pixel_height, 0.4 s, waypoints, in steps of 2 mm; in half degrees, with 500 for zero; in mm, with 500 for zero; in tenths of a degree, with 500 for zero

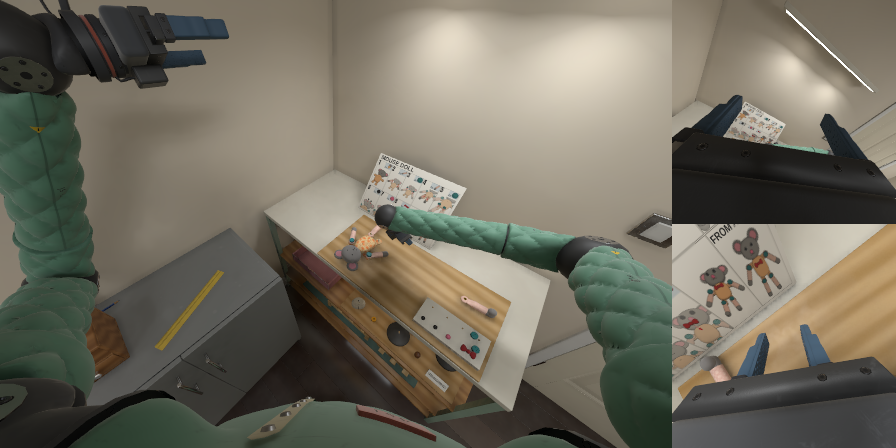R 295 721 611, 55 81 22, 36 1 -93, 45. L -207 60 451, 70 7 71, 68 -37 -63, 110. Base. Camera 1618, 0 72 69, 100 0 0

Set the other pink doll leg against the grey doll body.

R437260448497552513500 L205044779500500500500 B500500500
